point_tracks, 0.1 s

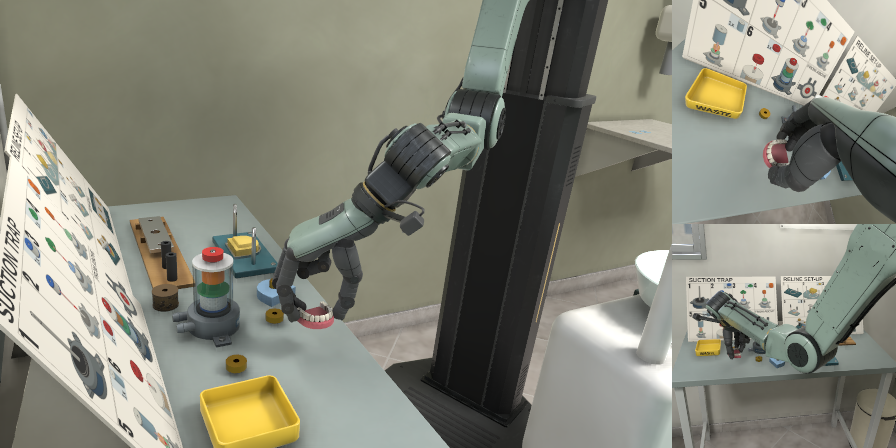R -29 121 829, -6 92 39, -100 -6 -2, 41, tips 20 23 148, 31 87 150, 8 79 150, -13 51 68. Base. Camera 1325, 7 -92 -38
0: (319.3, 230.8, 0.783)
1: (335.8, 307.5, 0.830)
2: (293.8, 305.0, 0.828)
3: (0.020, 0.023, 0.148)
4: (0.031, 0.087, 0.150)
5: (0.008, 0.079, 0.150)
6: (-0.013, 0.051, 0.068)
base: (0.000, 0.000, 0.000)

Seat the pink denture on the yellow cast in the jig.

0: (305.5, 211.7, 0.818)
1: (317.0, 284.6, 0.869)
2: (286.6, 285.4, 0.860)
3: (0.020, 0.034, 0.147)
4: (0.030, 0.080, 0.148)
5: (0.008, 0.077, 0.149)
6: (-0.013, 0.051, 0.067)
